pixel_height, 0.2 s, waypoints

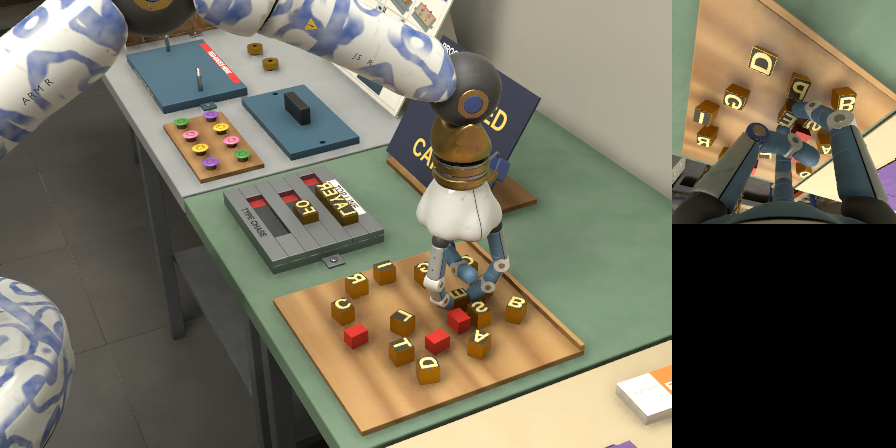R 110 662 872, -1 100 0, 41 1 -91, 29, tips 0 28 103, 17 9 146, -17 9 147. Base. Camera 689, -2 54 84, 100 4 0

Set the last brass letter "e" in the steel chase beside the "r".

R455280039500500500485t500500500i493499498m506499498
